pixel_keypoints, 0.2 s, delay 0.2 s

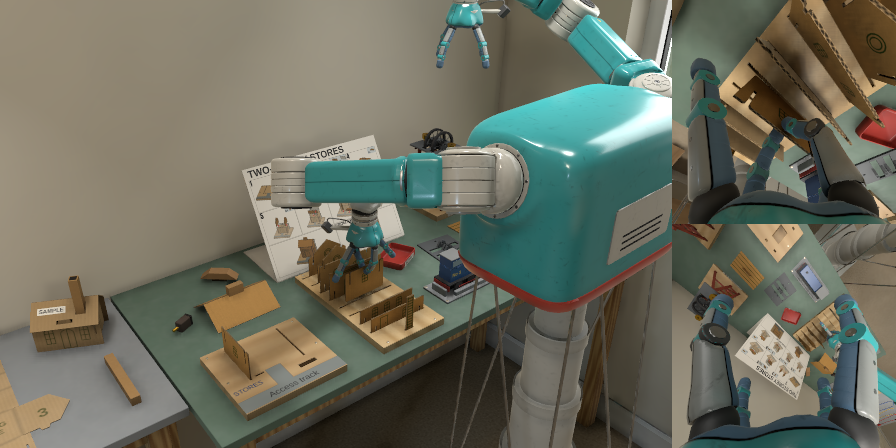R 296 -391 1549, 3 88 47, -79 30 -53, 126, tips 0 -73 123, 72 0 123, 0 72 123, -72 0 123. L 68 105 1562, 2 88 47, -61 -37 71, 0, tips 0 6 123, 86 0 117, 0 -6 123, -87 0 116. Base. Camera 931, -2 -88 -47

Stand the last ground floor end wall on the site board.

R627173500645244500602259500 L496491444494561444502562449t500491495i498500502m500513493r502500502 B500500500
